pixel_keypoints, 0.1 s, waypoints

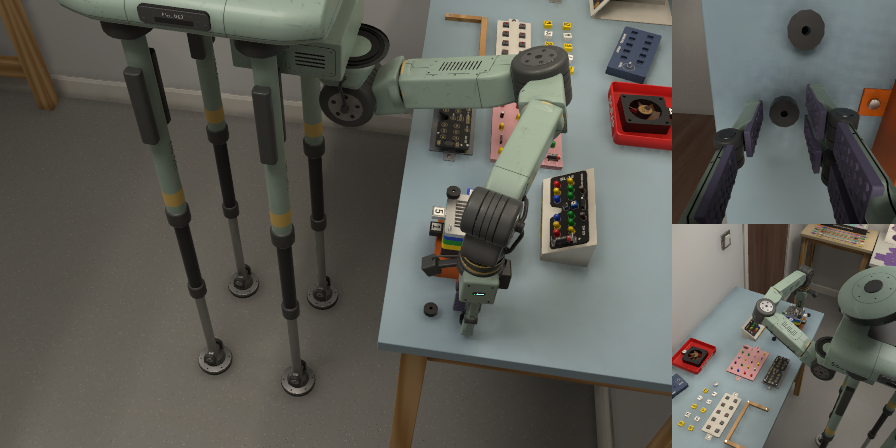R 215 148 1180, 1 64 77, 11 -76 64, 34. Base. Camera 1025, 0 -64 -77

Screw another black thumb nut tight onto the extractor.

R640570503630649507630620498 B500501500
